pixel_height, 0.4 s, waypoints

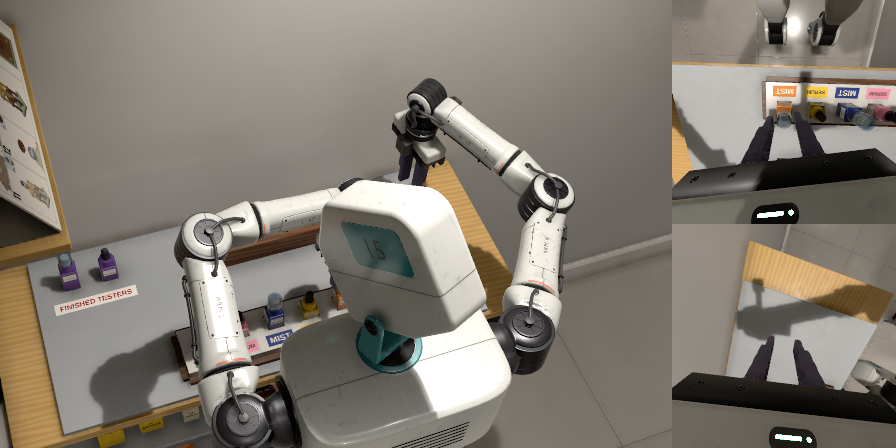R 262 1569 1285, 0 100 0, 49 0 -87, 36. L 125 1598 1054, 0 100 0, -86 0 -51, 38. Base. Camera 1728, 5 80 60, 100 -7 0

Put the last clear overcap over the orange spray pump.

R409182158500502500563 L331269169500500501555 B500500500
